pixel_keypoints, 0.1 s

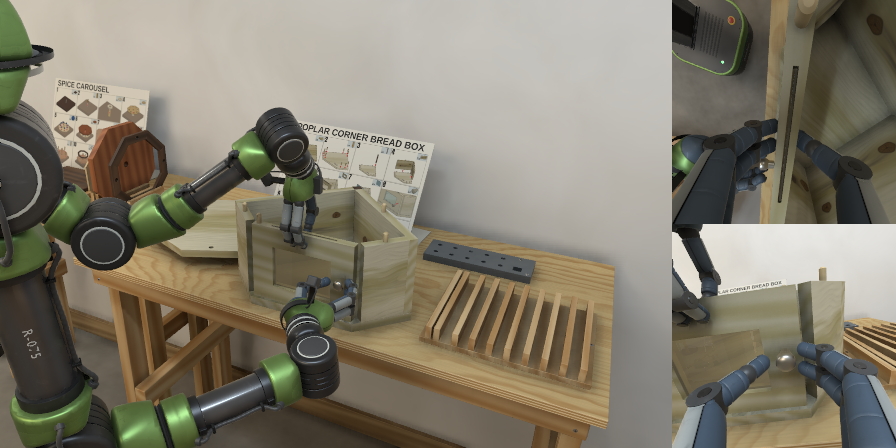R 0 119 1070, 43 -36 83, 90 24 -36, 29, tips 0 -24 145, 12 22 146, -12 22 146. L -68 27 1108, -2 91 42, 42 -37 83, 14, tips 0 17 146, 12 -13 147, -12 -13 146. Base. Camera 654, 2 -91 -42

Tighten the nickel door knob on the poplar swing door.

R471639500490600506511586494t500500500i500499500m500500500 L465434500467516495463522505t500485495i500514495m500513495 B500500500
